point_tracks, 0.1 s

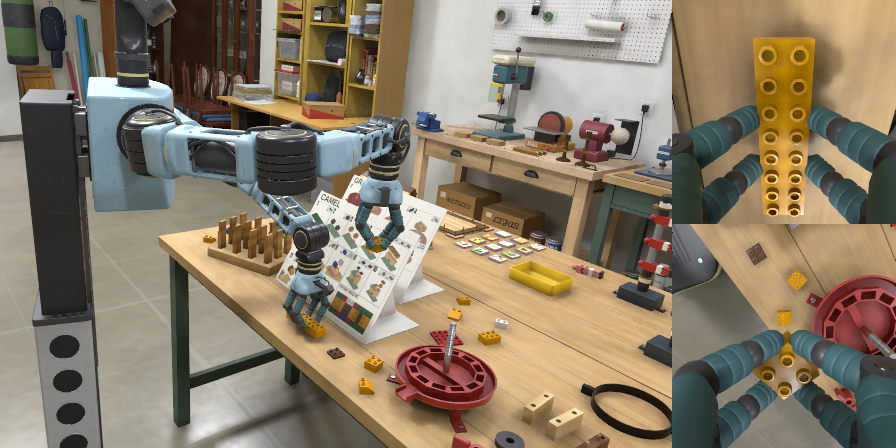R 84 32 1150, -8 94 33, 99 5 9, 2, tips 19 -7 131, 19 11 130, -19 14 131, -19 -12 130. L -76 239 1410, -8 94 32, -77 15 -62, 25, tips 19 20 130, 19 -21 131, -19 -21 131, -19 21 131. Base. Camera 1501, 7 -94 -33
0: (381.5, 182.5, 1.111)
1: (370.2, 238.4, 1.149)
2: (380.9, 238.9, 1.151)
3: (0.019, -0.007, 0.131)
4: (0.019, 0.011, 0.130)
5: (-0.019, 0.014, 0.131)
6: (-0.019, -0.012, 0.130)
10: (307.8, 274.3, 1.372)
11: (297.7, 319.8, 1.397)
12: (312.1, 315.3, 1.424)
13: (0.019, 0.020, 0.130)
14: (0.019, -0.021, 0.131)
15: (-0.019, -0.021, 0.131)
16: (-0.019, 0.021, 0.131)
base: (0.000, 0.000, 0.000)

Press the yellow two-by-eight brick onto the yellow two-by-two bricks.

0: (381.4, 182.4, 1.111)
1: (370.7, 238.3, 1.150)
2: (380.3, 238.7, 1.151)
3: (0.018, 0.003, 0.126)
4: (0.022, -0.004, 0.123)
5: (-0.016, -0.010, 0.120)
6: (-0.016, 0.009, 0.119)
10: (307.9, 255.4, 1.362)
11: (300.0, 300.9, 1.392)
12: (309.8, 298.1, 1.411)
13: (0.019, 0.001, 0.122)
14: (0.019, 0.011, 0.115)
15: (-0.019, 0.011, 0.115)
16: (-0.019, -0.010, 0.116)
